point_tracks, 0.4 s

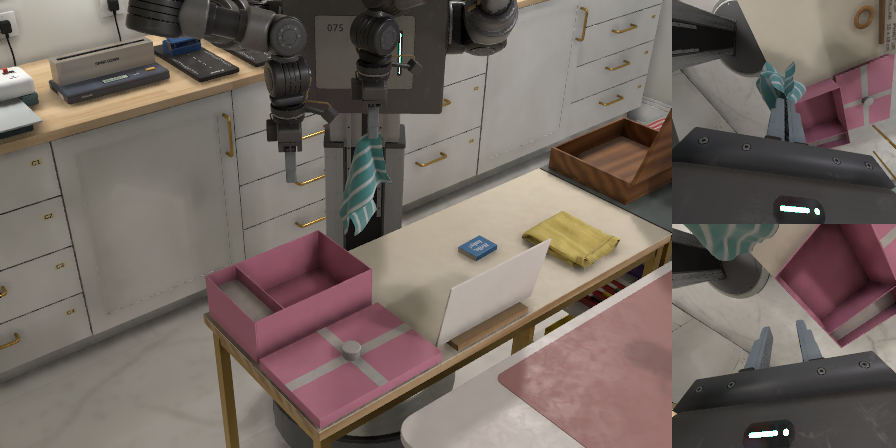R -92 -108 1669, 1 84 54, 8 54 -84, 34. L 76 -191 1675, 1 84 54, 0 54 -84, 2. Base. Camera 1053, -1 -84 -54
0: (287.7, 117.1, 1.605)
1: (289.6, 164.2, 1.692)
2: (290.4, 176.8, 1.647)
10: (372.8, 75.8, 1.610)
11: (372.1, 132.9, 1.665)
12: (371.6, 128.2, 1.684)
base: (0.000, 0.000, 0.000)

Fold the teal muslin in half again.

0: (287.7, 117.2, 1.605)
1: (289.6, 164.2, 1.692)
2: (290.4, 176.9, 1.647)
10: (372.8, 75.7, 1.610)
11: (372.1, 133.1, 1.664)
12: (371.6, 127.8, 1.685)
base: (0.000, 0.000, 0.047)
